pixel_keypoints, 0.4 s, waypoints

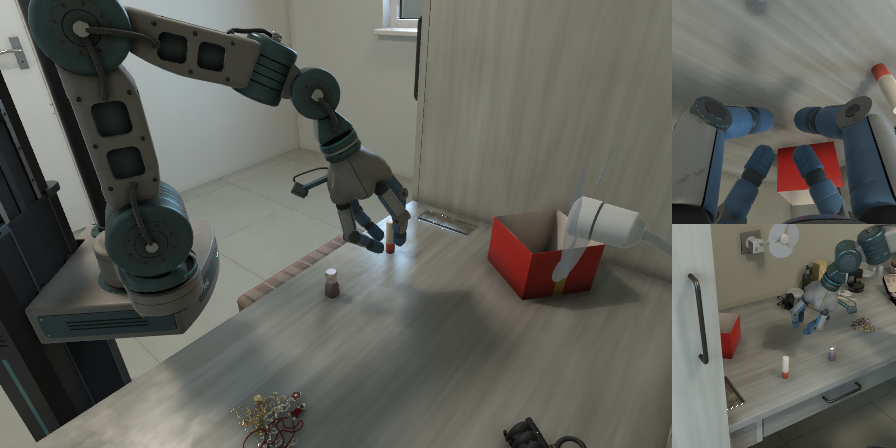R 86 18 718, 46 79 40, 70 -60 39, 33, tips 0 -26 157, 26 0 157, 0 25 157, -26 0 157. Camera 493, -4 -87 -49

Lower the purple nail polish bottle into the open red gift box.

R435446490462544504483517496i499500500m500500500r500500500
